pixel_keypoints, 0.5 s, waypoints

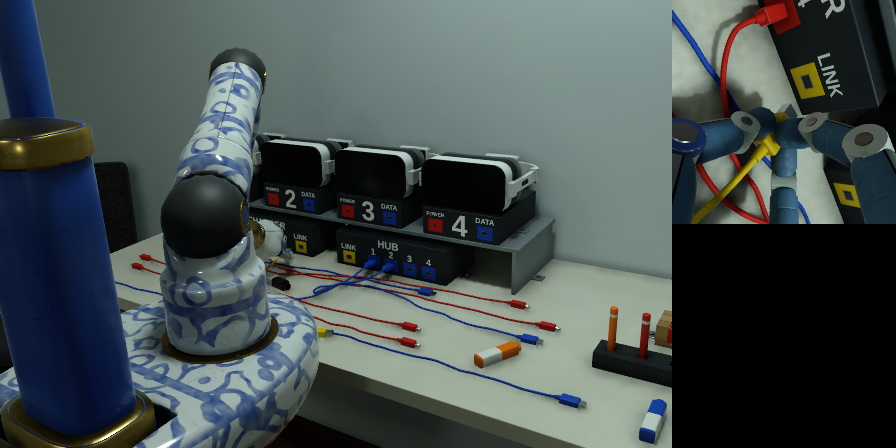R -121 57 1580, 34 21 92, 87 -44 -22, 5, tips 0 -15 145, 2 1 140, -13 7 146. Base. Camera 612, -6 -94 -33

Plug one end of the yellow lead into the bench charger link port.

R431525513450541512457536513t500506498i502502502m506493496 B500500500
